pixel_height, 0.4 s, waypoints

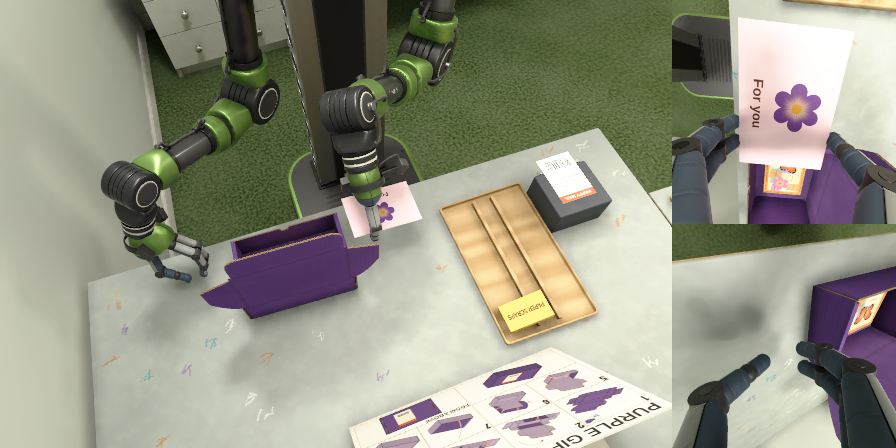R -365 903 383, 48 84 -24, 87 -42 26, 28, tips 0 -24 145, 12 21 146, -12 22 147. L -5 838 473, 1 100 0, 29 0 -96, 91, tips 0 54 145, 12 -54 147, -12 -54 146. Base. Camera 974, -7 88 47, 100 8 0

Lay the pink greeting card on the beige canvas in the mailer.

R193271071500500500501t500500500i500500500m500500500 L283243129500503501486t500495500i500503500m500505500 B500500500
